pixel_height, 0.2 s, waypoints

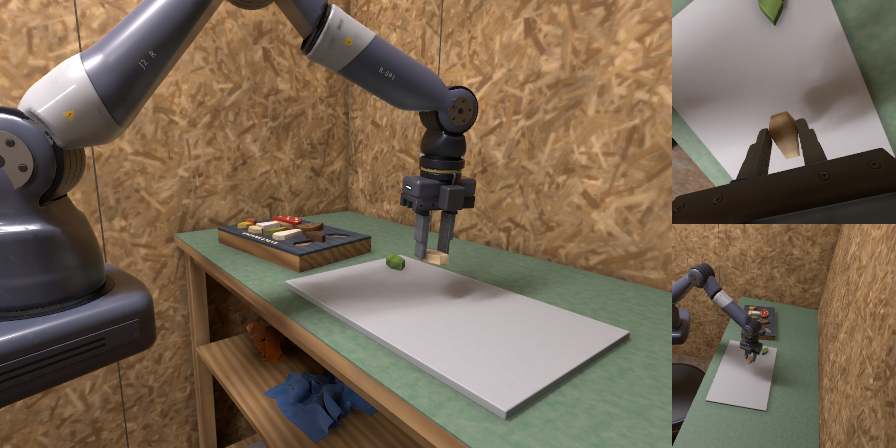R 160 192 673, -4 100 6, 93 2 38, 33. Camera 286, 0 22 98, 100 0 0

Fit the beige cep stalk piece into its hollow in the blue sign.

R378231104500420504491
